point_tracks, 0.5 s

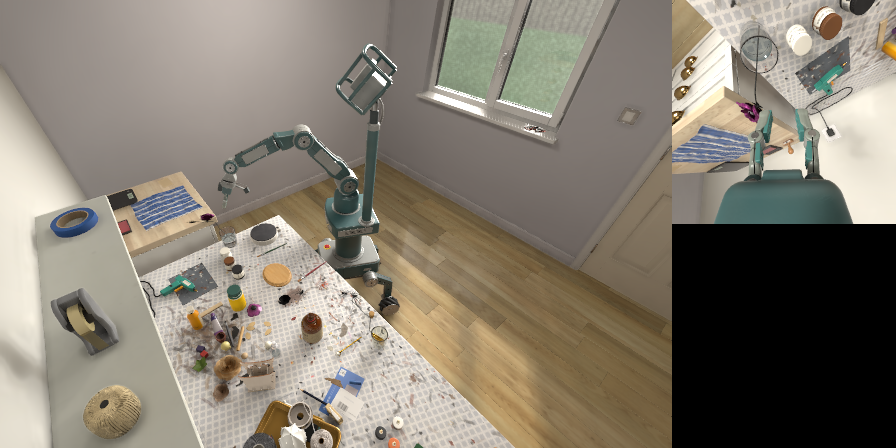R -551 -96 1557, -29 89 36, 19 42 -89, 26. Base. Camera 1210, 0 -76 -65
0: (227.6, 180.9, 1.514)
1: (224.1, 202.0, 1.578)
2: (222.9, 205.4, 1.537)
base: (0.000, 0.000, 0.000)

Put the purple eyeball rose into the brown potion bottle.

0: (220.6, 187.3, 1.585)
1: (217.5, 207.3, 1.647)
2: (216.1, 210.6, 1.606)
